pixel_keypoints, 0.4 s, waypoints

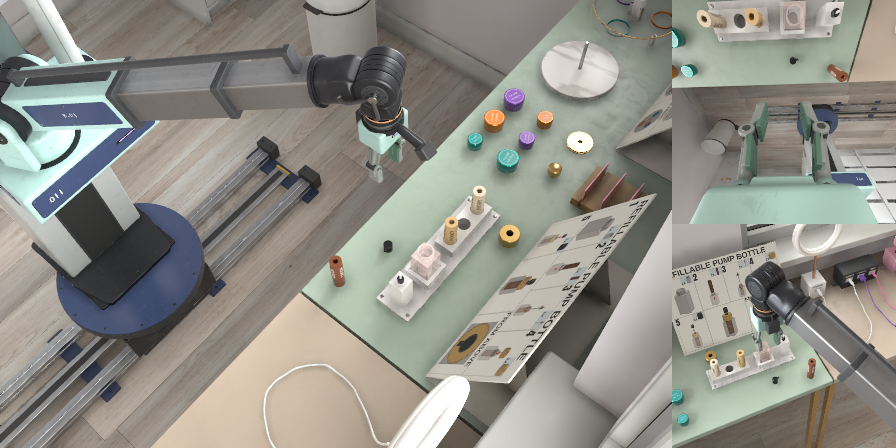R 88 -107 1320, 9 50 86, -66 68 -32, 42. Base. Camera 2127, -9 -50 -86

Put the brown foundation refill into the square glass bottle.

R491476539508511535486545535
